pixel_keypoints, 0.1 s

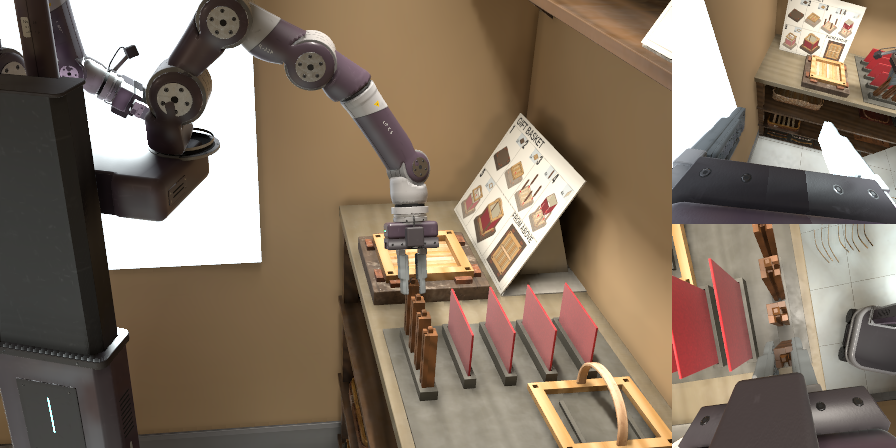R 144 119 1511, 4 100 3, -99 5 -10, 21. L -370 -239 1773, 82 40 41, 21 45 -87, 94. Base. Camera 1762, 0 -89 -45

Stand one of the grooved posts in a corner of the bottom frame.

R574474495582570494572571495 L282299500333351500332325500 B500500500
